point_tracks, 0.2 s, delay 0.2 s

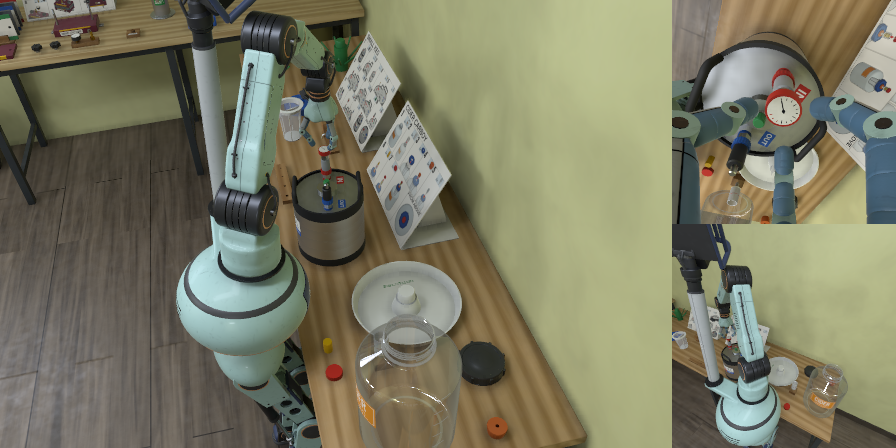R -36 -242 1914, 6 73 68, 99 -10 2, 48, tips 0 -32 146, 28 16 146, -28 16 146. Base. Camera 1460, -6 -74 -67
0: (319.6, 104.8, 1.833)
1: (311.1, 141.1, 1.914)
2: (334.3, 138.8, 1.915)
3: (0.000, -0.032, 0.146)
4: (0.028, 0.016, 0.146)
5: (-0.028, 0.016, 0.146)
base: (0.000, 0.000, 0.000)

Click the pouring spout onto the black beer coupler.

0: (330.2, 98.0, 1.843)
1: (322.7, 133.9, 1.925)
2: (343.1, 132.6, 1.923)
3: (0.000, -0.028, 0.146)
4: (0.024, 0.014, 0.146)
5: (-0.025, 0.014, 0.146)
